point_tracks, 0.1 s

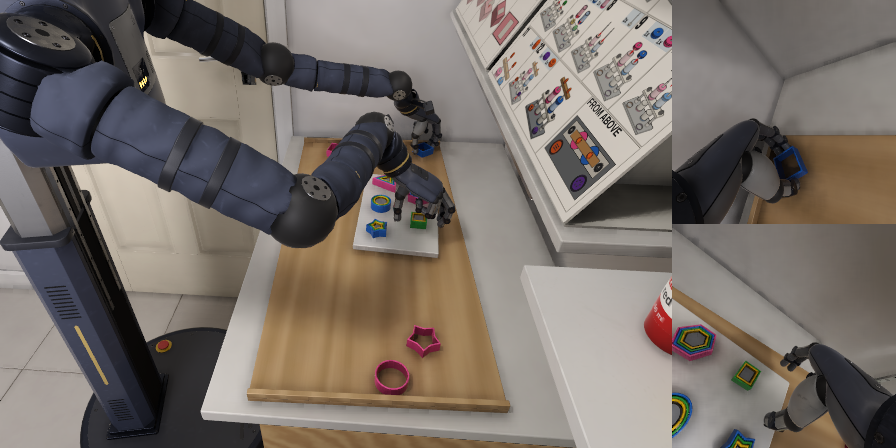R 173 -14 956, 0 79 62, 99 8 -10, 73, tips 15 3 125, 24 90 125, 6 91 126, -10 40 62, -22 40 55. L 250 -219 1305, 0 79 61, -84 33 -43, 39, tips 15 -17 125, 24 -71 125, 6 -71 126, -10 -40 66, -21 -39 60. Base. Camera 660, 0 -79 -62
0: (425.6, 166.5, 0.881)
1: (396.0, 214.5, 0.960)
2: (441.0, 218.0, 0.951)
3: (0.015, 0.003, 0.125)
4: (0.024, 0.090, 0.125)
5: (0.006, 0.091, 0.126)
6: (-0.010, 0.040, 0.062)
7: (-0.022, 0.040, 0.055)
10: (428.4, 105.9, 1.231)
11: (415.2, 148.6, 1.292)
12: (430.9, 143.2, 1.317)
13: (0.015, -0.017, 0.125)
14: (0.024, -0.071, 0.125)
15: (0.006, -0.071, 0.126)
16: (-0.010, -0.040, 0.066)
17: (-0.021, -0.039, 0.060)
base: (0.000, 0.000, 0.000)

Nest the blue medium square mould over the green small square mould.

0: (423.0, 182.1, 0.839)
1: (391.9, 231.2, 0.918)
2: (439.9, 234.5, 0.910)
3: (0.015, 0.002, 0.125)
4: (0.024, 0.091, 0.125)
5: (0.006, 0.092, 0.126)
6: (-0.010, 0.040, 0.064)
7: (-0.022, 0.040, 0.058)
10: (428.5, 105.3, 1.230)
11: (417.3, 147.4, 1.294)
12: (429.0, 143.4, 1.313)
13: (0.015, -0.021, 0.125)
14: (0.023, -0.070, 0.125)
15: (0.006, -0.069, 0.125)
16: (-0.010, -0.041, 0.065)
base: (0.000, 0.000, 0.001)
